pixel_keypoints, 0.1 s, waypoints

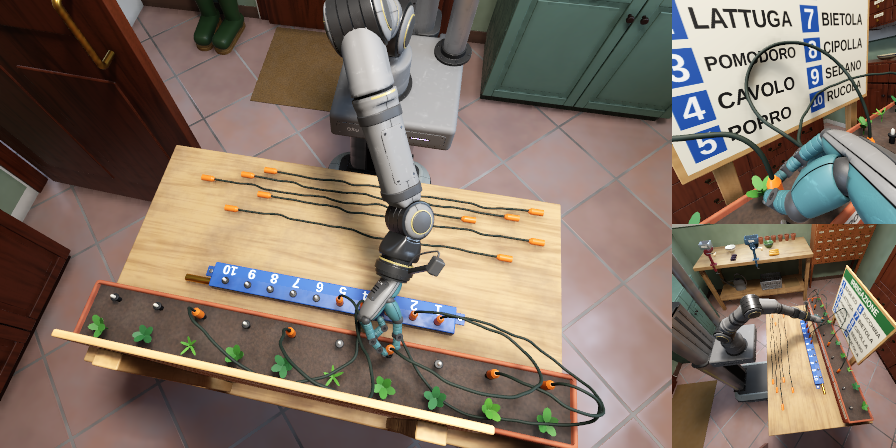R 90 205 704, 34 92 19, -92 37 -15, 2, tips 13 30 104, 14 51 105, 6 38 52. Base. Camera 892, -4 -41 -91

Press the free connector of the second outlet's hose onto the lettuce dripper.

R529586499557679498549685499t502509497i501490497m500499501 B500499500
